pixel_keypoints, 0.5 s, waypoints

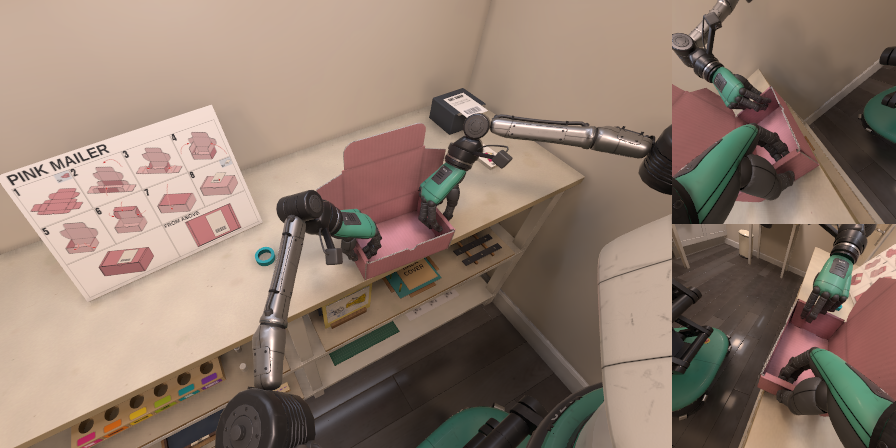R 250 -4 797, 28 75 60, -91 40 -7, 4, tips 13 45 124, 23 64 125, 7 65 123, -10 44 55, -22 41 51. L 52 67 752, 6 62 78, -92 34 -20, 13, tips 15 -36 124, 23 -64 124, 6 -65 124, -11 -44 56, -22 -42 51. Base. Camera 678, -5 -63 -77

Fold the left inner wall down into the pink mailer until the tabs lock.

R600432502609494501603499502t505528486i499490497m499491496r500499501l501500502 L501508495518548505525540494t504474489i499512495m500507497r501501501l500500500 B500500500
